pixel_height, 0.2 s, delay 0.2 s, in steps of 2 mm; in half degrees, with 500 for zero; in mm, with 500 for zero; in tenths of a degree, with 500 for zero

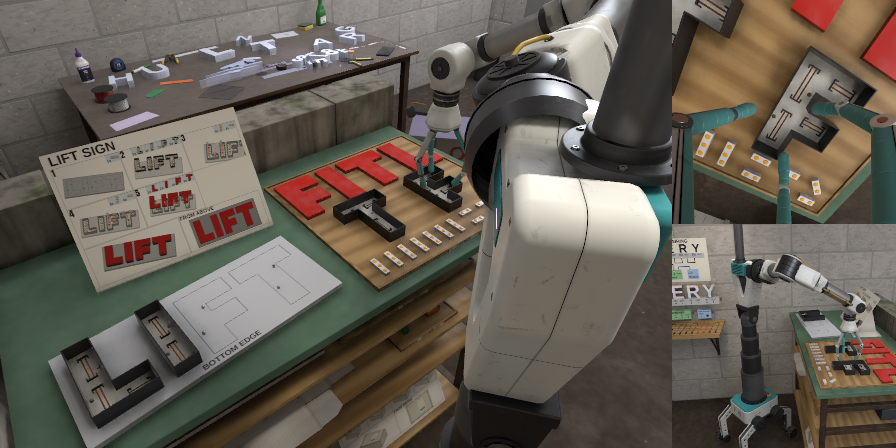R 240 619 999, 0 100 0, 81 0 59, 78, tips 0 -45 199, 39 23 199, -39 22 199. Base. Camera 1549, -2 60 80, 100 3 0

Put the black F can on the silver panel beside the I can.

R439178461500500500501t500500500i500500501m500500500 B500500500
